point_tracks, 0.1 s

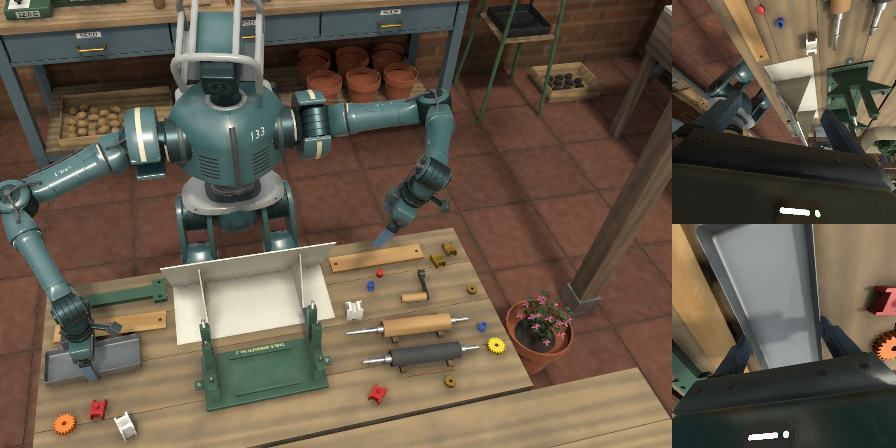R -605 334 1500, -4 68 73, 26 71 -65, 90. L 117 1 1463, -45 52 73, -27 70 -66, 110. Base. Camera 1372, 5 -69 -73
0: (78.6, 331.0, 1.413)
1: (91.5, 339.2, 1.536)
2: (91.4, 377.1, 1.465)
10: (410.1, 196.0, 1.376)
11: (377.3, 242.6, 1.420)
12: (388.7, 205.0, 1.506)
base: (0.000, 0.000, 0.000)

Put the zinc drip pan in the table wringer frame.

0: (76.9, 323.5, 1.385)
1: (90.2, 333.4, 1.506)
2: (90.0, 370.0, 1.438)
10: (410.2, 195.9, 1.376)
11: (377.3, 242.5, 1.420)
12: (388.8, 204.9, 1.506)
